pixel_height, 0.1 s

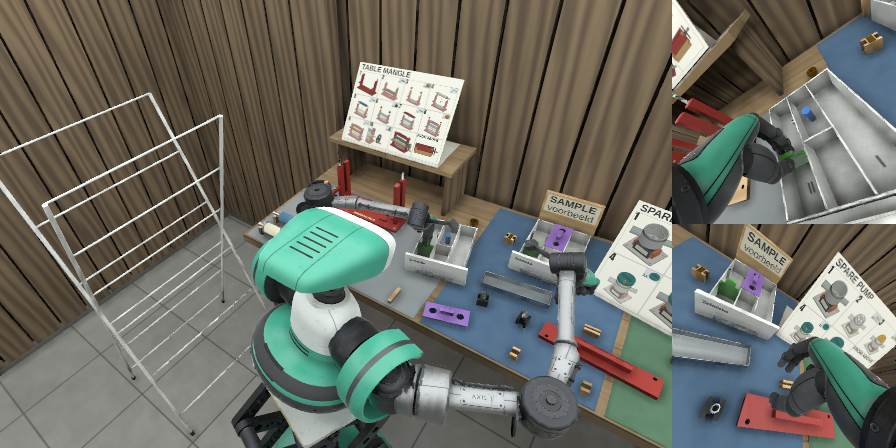R 551 895 740, 0 100 -1, 82 0 57, 40, tips 15 19 125, 24 74 125, 6 74 125, -10 40 66, -22 39 59. L 239 959 1054, 1 100 4, -36 4 -93, 5, tips 14 -34 125, 23 -53 125, 7 -55 126, -10 -43 55, -22 -42 51. Base. Camera 1022, -4 63 77, 100 7 0

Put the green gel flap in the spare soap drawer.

R564294128500500500499t500500500i500499500m500499500r500501499l500500500 L425240063500500500502t500501500i500498500m500498500r500500500l501501501
